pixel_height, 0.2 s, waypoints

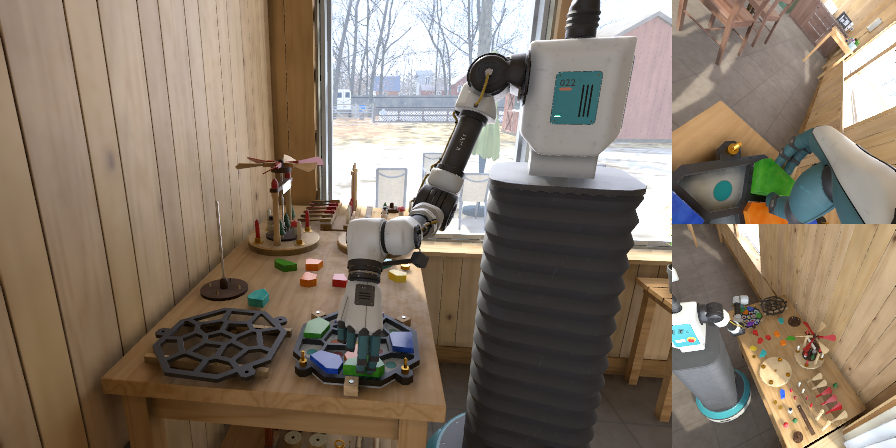R 51 449 649, -9 100 2, -5 1 -100, 30, tips 16 22 124, 24 67 125, 6 66 125, -10 43 55, -22 42 51. Base. Camera 489, 0 29 96, 100 0 0

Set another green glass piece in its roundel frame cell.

R364359040500500500503t500497500i500502500m500502500r500500500l501500501 B500500500
